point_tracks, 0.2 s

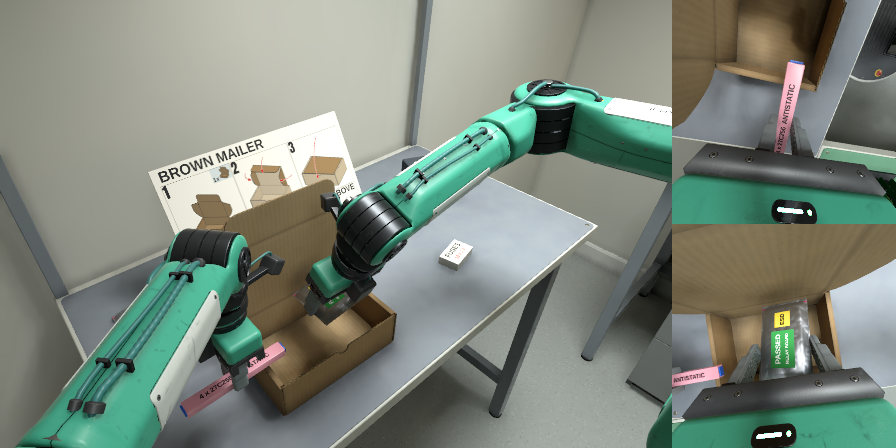R -8 117 728, -26 54 80, 78 -37 50, 71. L -142 209 625, 0 80 60, 65 45 -61, 19. Base. Camera 646, 0 -81 -59
0: (351.5, 260.2, 0.632)
1: (307.2, 307.9, 0.705)
2: (351.4, 282.6, 0.751)
10: (220.6, 314.3, 0.553)
11: (240.9, 382.2, 0.613)
12: (226.4, 363.6, 0.637)
base: (0.000, 0.000, 0.000)

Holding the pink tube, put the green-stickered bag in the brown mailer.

0: (351.1, 281.2, 0.657)
1: (308.8, 324.8, 0.731)
2: (350.4, 300.0, 0.775)
10: (220.7, 313.9, 0.554)
11: (240.7, 381.5, 0.614)
12: (226.8, 363.7, 0.637)
